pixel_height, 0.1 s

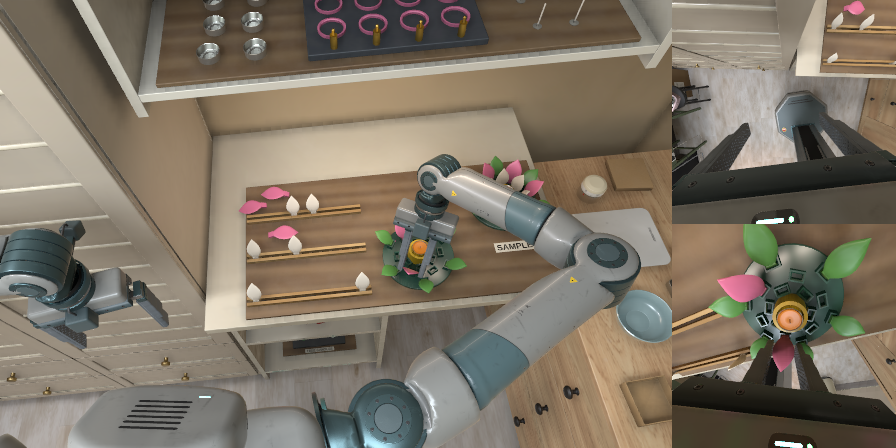R 135 1055 493, -16 92 -36, 91 0 -41, 39. L -396 798 267, 0 100 0, 97 0 26, 128. Base. Camera 1120, -4 86 50, 100 4 0

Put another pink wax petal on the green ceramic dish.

R411266065500500500499 L121328322500500500500 B500500500
